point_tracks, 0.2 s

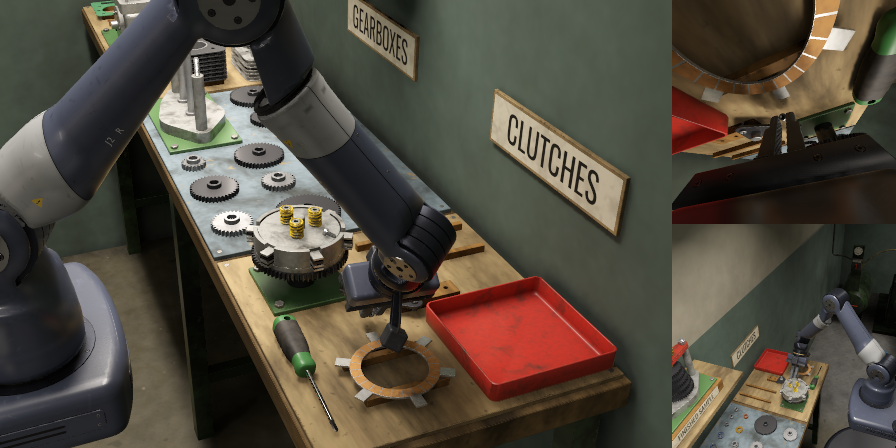R 47 109 1159, -18 40 90, -96 13 -25, 10. Base. Camera 715, 0 -86 -51
0: (392.7, 274.4, 1.051)
1: (381.5, 304.1, 1.163)
2: (360.1, 307.5, 1.155)
base: (0.000, 0.000, 0.000)

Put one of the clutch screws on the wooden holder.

0: (388.3, 243.1, 1.061)
1: (384.2, 291.2, 1.163)
2: (364.1, 293.5, 1.157)
